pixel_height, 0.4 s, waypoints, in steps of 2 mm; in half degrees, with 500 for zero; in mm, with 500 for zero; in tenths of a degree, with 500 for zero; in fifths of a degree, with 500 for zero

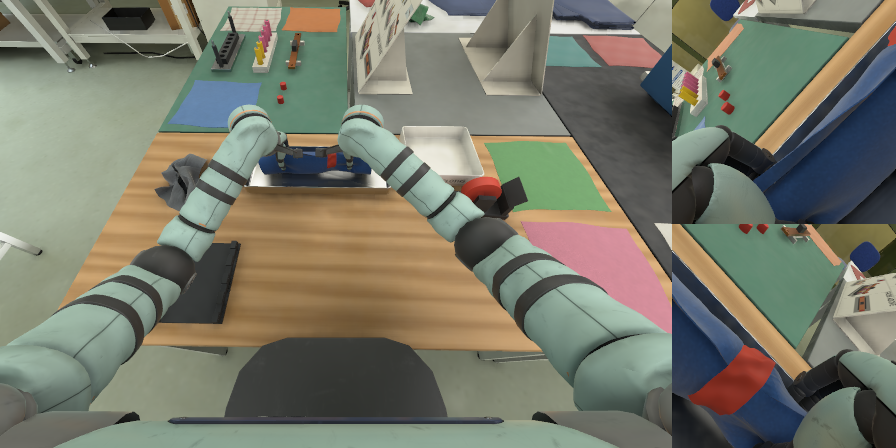R 36 482 479, 0 100 2, 2 -2 100, 17, tips 13 24 105, 18 53 106, 3 53 105. L -137 484 480, 0 100 1, -2 1 -100, 18, tips 13 -22 105, 18 -53 106, 3 -52 105. Base. Head 0 52. Camera 1348, 0 86 51, 100 0 0

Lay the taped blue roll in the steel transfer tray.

R348164426500499500496t500503499i500497499m500500500 L284164425500500500496t500497499i500503499m500500500 B500500500
